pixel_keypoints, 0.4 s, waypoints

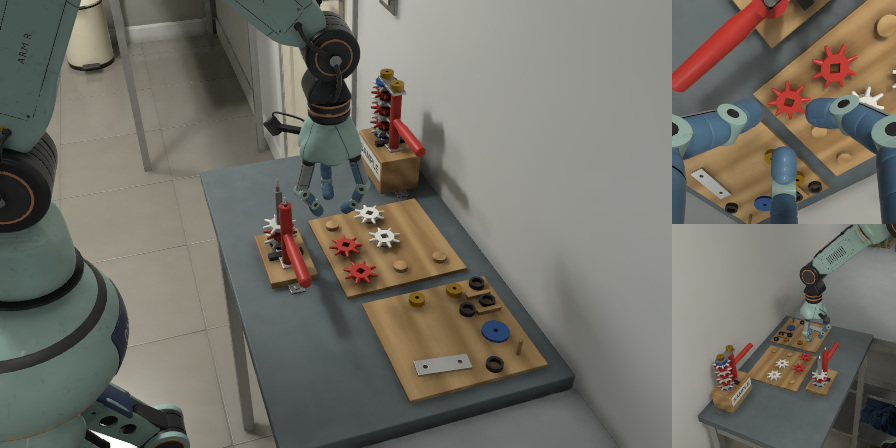R -8 -35 1053, 1 79 62, 78 -39 49, 33, tips 0 -24 147, 21 12 146, -21 12 147. Base. Camera 771, 0 -79 -61

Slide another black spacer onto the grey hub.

R582469449562581450590555454t500499500i500500500m499501500 B500500500
